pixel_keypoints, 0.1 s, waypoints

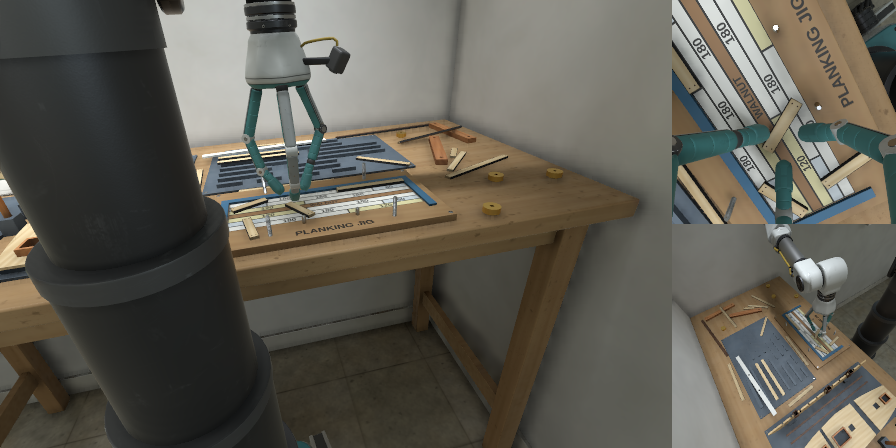R -65 -54 511, 5 87 49, -73 37 -58, 29, tips 0 -21 200, 18 10 199, -18 10 200. Base. Camera 1070, -6 -87 -49

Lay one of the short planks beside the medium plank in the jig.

R447339516472451516444468512t500499500i500500500m500500500 B500500500
